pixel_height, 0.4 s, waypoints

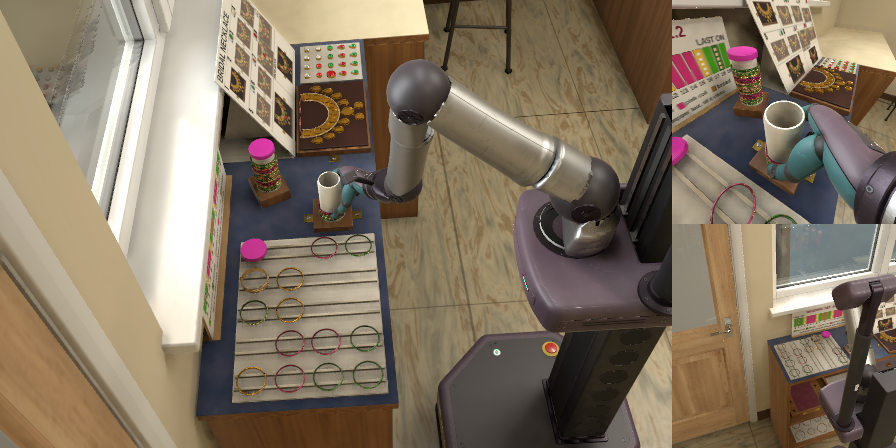R -92 1241 1048, -57 82 -8, -24 -8 97, 58, tips 15 9 125, 23 80 125, 6 85 125, -9 41 62, -21 40 56. Base. Camera 1297, -5 78 62, 100 6 0

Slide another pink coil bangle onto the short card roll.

R330200057500500500506t500498500i500507500m500503500r500499503l500499502 B500500500
